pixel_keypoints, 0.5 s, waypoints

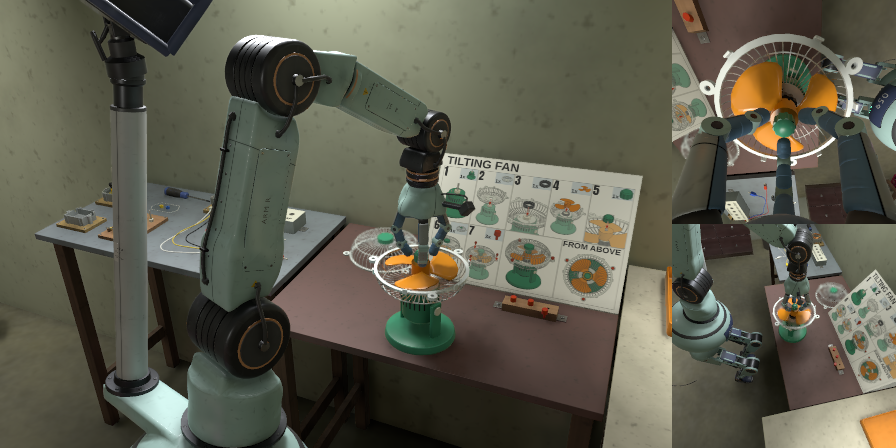R 166 56 1212, 5 89 45, -89 24 -38, 39, tips 0 -27 147, 24 14 147, -24 13 147. Base. Camera 797, -5 -89 -45

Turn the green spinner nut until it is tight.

R584458500590539495578544505t500512497i485491496m515491496 B500500500
